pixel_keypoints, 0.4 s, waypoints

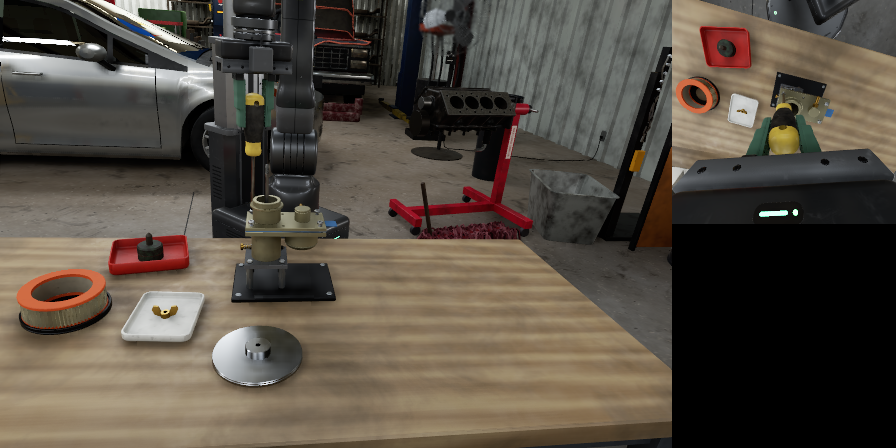R -135 -172 757, -8 92 39, 89 -11 44, 32. Base. Camera 439, 7 -92 -39

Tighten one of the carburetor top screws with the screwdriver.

R418220497407339494428336500 B500500500
